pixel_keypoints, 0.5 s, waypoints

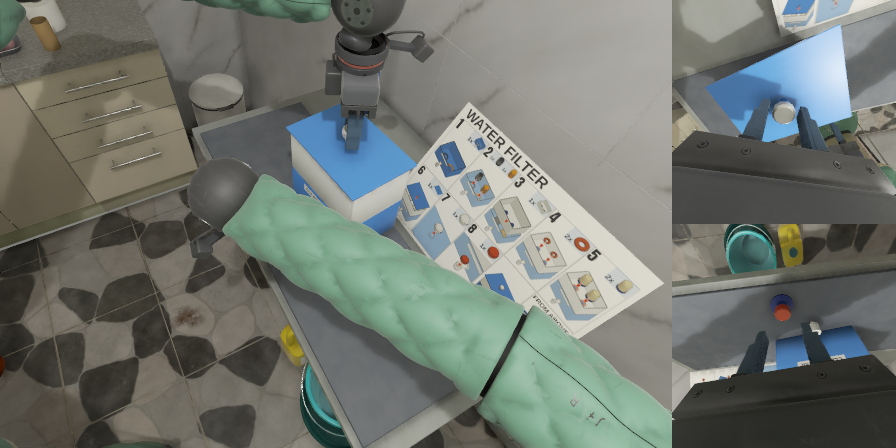R -78 40 676, 25 36 90, -59 -68 44, 46. L 25 -145 643, -6 57 82, 1 82 -57, 39. Camera 664, 5 -57 -82

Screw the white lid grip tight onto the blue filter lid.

R422495500 L522258500532370517498350484
